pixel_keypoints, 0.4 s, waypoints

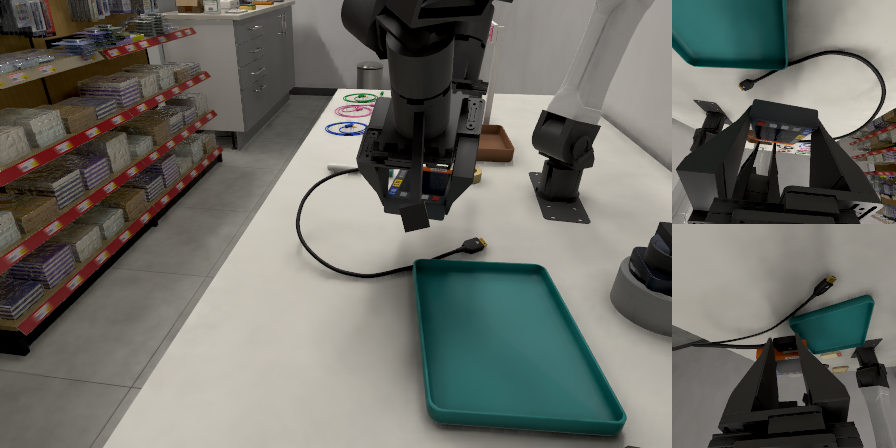R 144 -88 631, -22 98 4, 94 22 -28, 27. L 92 -26 526, 17 49 85, -95 -15 27, 70. Camera 347, 0 -87 -49

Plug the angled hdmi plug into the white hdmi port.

R621277496588401493615408497 L575362501545457499613471504
